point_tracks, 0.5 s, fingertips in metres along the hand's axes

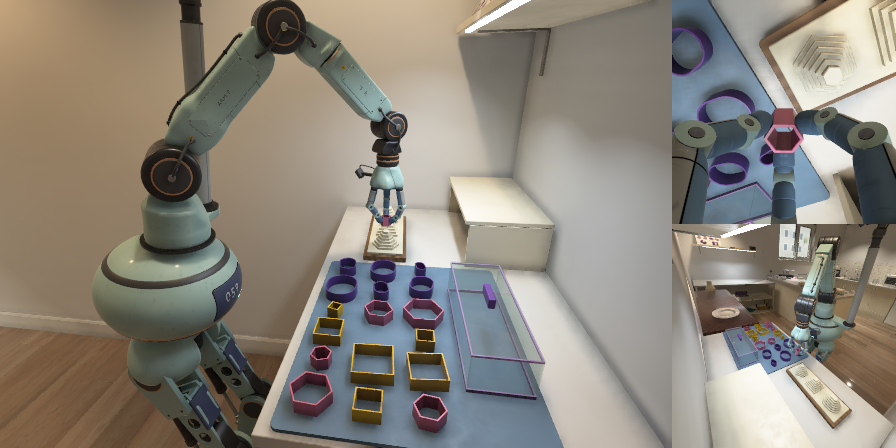R 140 -18 1056, 2 93 37, 93 -16 34, 20, tips 0 -18 146, 16 9 146, -16 9 146. Base. Camera 525, -2 -92 -38
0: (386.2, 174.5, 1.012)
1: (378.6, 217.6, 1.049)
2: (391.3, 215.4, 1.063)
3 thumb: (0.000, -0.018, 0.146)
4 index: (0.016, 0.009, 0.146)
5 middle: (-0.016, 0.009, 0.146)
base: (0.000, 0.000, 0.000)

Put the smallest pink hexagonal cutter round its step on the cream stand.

0: (386.9, 177.3, 1.068)
1: (381.8, 217.6, 1.108)
2: (389.6, 216.3, 1.116)
3 thumb: (0.000, -0.005, 0.140)
4 index: (-0.002, -0.001, 0.136)
5 middle: (0.001, -0.001, 0.136)
